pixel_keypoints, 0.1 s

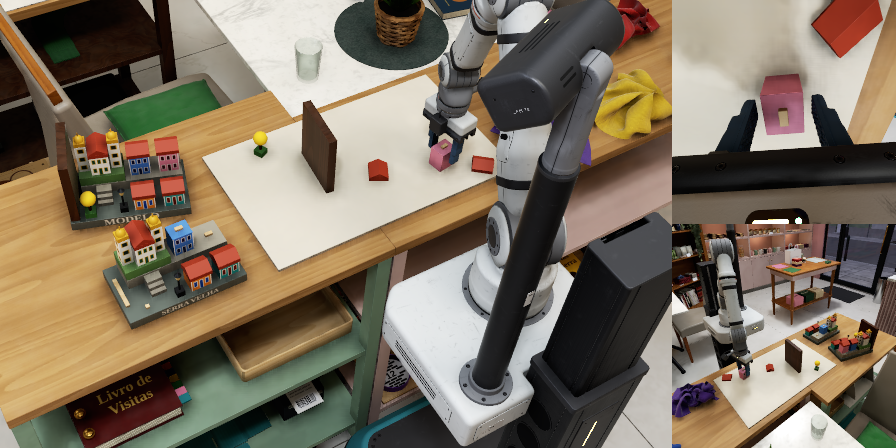R 232 -160 1964, -5 64 76, 65 60 -47, 52. Base. Camera 1437, 5 -64 -76

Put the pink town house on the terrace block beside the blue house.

R614329501594376501618404501
